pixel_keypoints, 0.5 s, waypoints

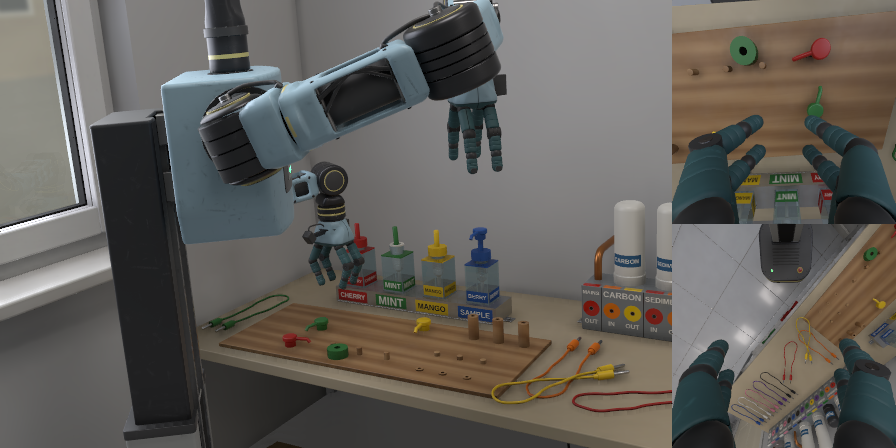R 214 -103 1298, 8 97 23, -8 -23 97, 112, tips 19 -66 131, 19 66 131, -19 66 131, -19 -66 131. L 3 118 1816, 8 97 24, -77 -9 63, 42, tips 19 29 131, 19 -29 131, -19 -29 131, -19 29 132. Base. Camera 1482, -8 -97 -24

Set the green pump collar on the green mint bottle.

R633282500 L494567450485651441512648460i500500500m500499500r500500500 B500500500
